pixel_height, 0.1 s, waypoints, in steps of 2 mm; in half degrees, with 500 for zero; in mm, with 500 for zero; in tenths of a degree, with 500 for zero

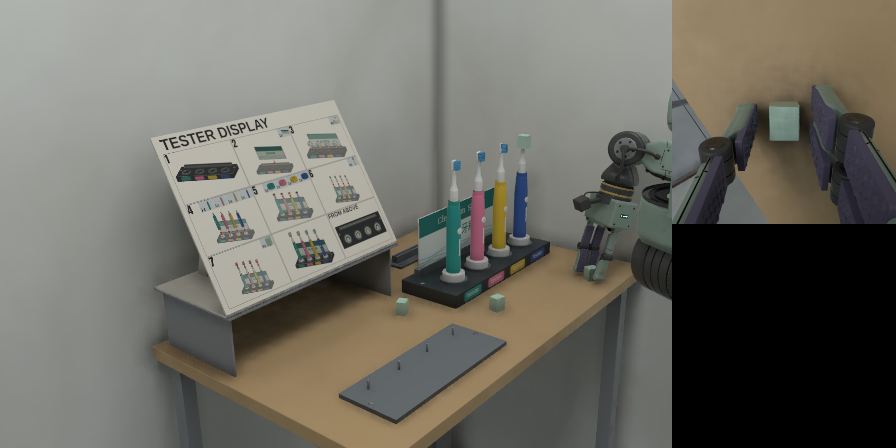R 494 566 1362, -25 97 -7, -28 0 96, 36. Base. Camera 1442, -1 31 95, 100 4 0

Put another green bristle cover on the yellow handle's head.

R592266438500499499464 B500500500
